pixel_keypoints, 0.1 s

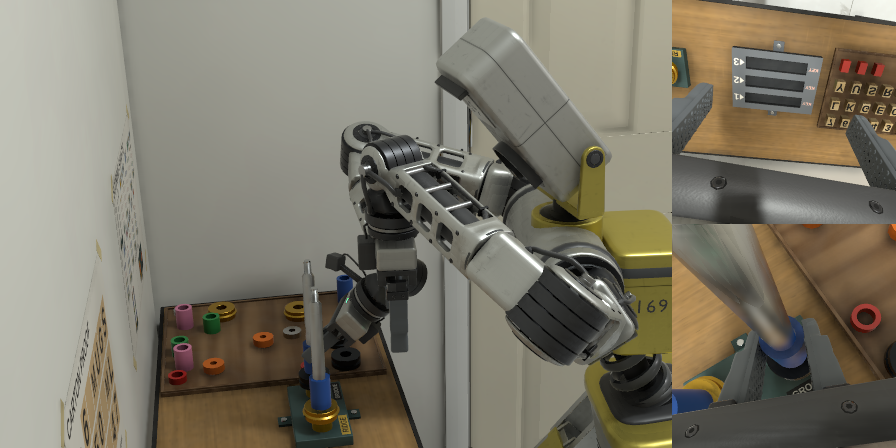R -36 204 1763, -67 61 42, 22 -37 90, 30. L 76 121 1364, 5 93 37, 1 37 -93, 110. Base. Camera 945, -5 -93 -37

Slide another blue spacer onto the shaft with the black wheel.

R527624501474696503480678499 L556511500 B500500500
